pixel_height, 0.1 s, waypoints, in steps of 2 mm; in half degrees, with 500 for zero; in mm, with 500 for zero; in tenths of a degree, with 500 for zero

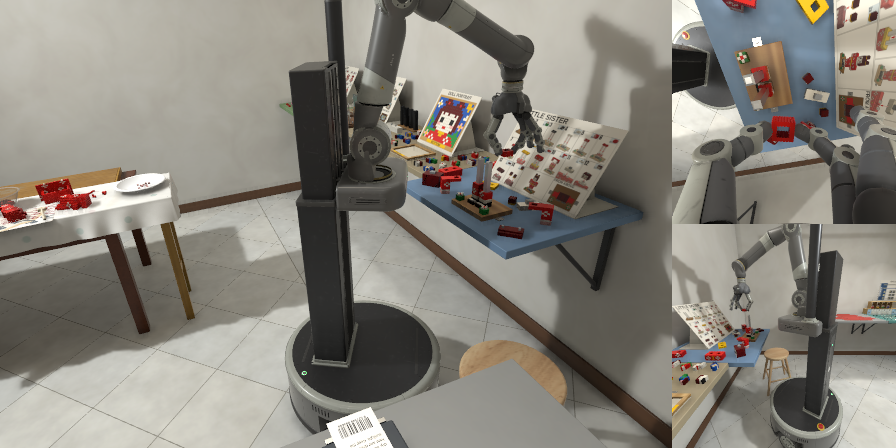R 516 423 1301, 2 100 -2, 99 -2 12, 26, tips 0 -27 175, 30 95 176, 0 22 178, -30 94 176. Base. Camera 1427, -3 45 89, 100 7 0

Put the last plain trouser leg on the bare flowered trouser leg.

R492145505502474503486t500508498i500500500m500487496r500500500 B501500500
